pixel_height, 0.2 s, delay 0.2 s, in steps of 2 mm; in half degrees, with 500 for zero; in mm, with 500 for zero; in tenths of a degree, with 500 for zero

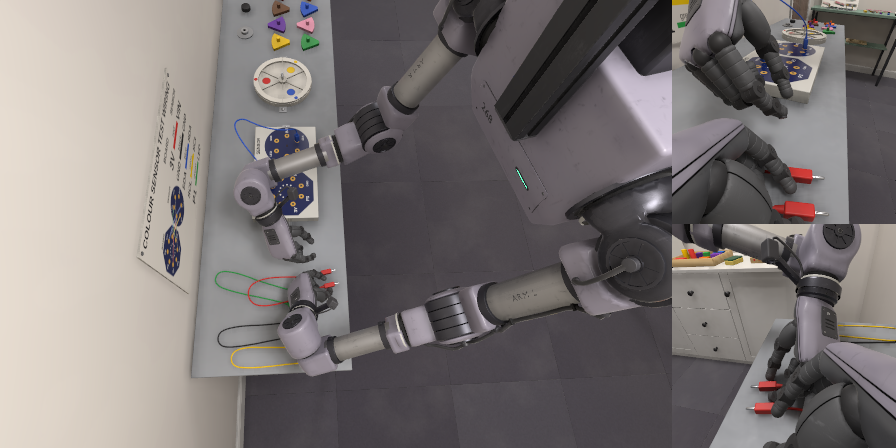R -14 944 317, 60 79 12, 0 15 -99, 11, tips 15 28 124, 22 65 126, 5 44 74, -11 40 66, -27 38 60. L 26 998 235, 55 80 25, 57 -14 -81, 10, tips 15 -29 124, 22 -64 125, 5 -43 74, -11 -40 66, -27 -37 59. Base. Camera 1812, 5 92 38, 100 -6 0

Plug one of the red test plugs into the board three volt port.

R309248431500500500499t500500500i500500500m500500500r500500499l500500500 L324284406501500498490t500492500i499508500m500500500r500500500l500500501 B500500500
